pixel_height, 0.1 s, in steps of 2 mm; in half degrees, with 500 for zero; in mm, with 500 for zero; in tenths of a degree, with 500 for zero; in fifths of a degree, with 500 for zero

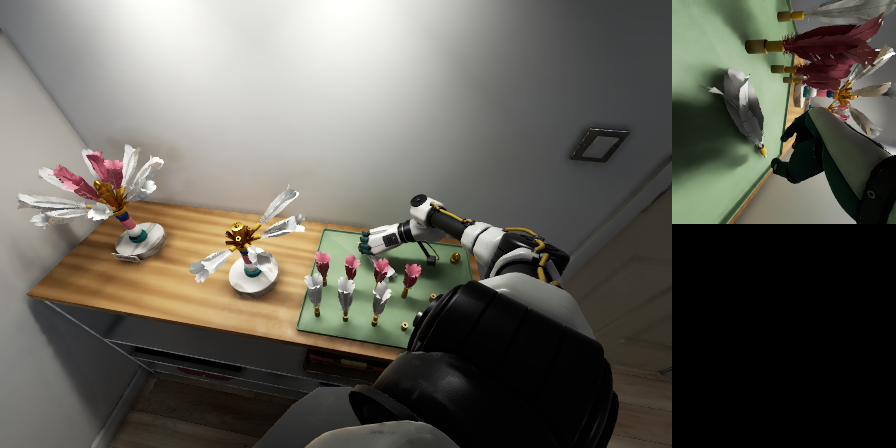R 98 697 580, -42 67 62, -83 0 -56, 17, tips 15 25 124, 15 69 125, 6 43 74, -10 40 66, -21 39 59. Base. Head -46 46. Camera 1552, 0 72 69, 100 0 0

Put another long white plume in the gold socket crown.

R363245418500502499496t500503500i500496500m500500500r500500500l500500500 B500500500
